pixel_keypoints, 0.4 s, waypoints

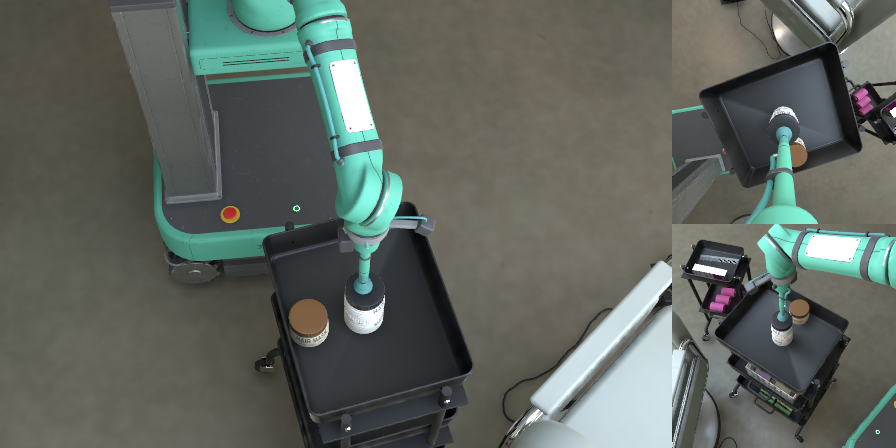R 47 107 1626, 0 48 88, 10 87 -48, 40. Camera 2291, 0 -48 -88

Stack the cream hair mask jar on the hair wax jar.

R486559496485582496488629496
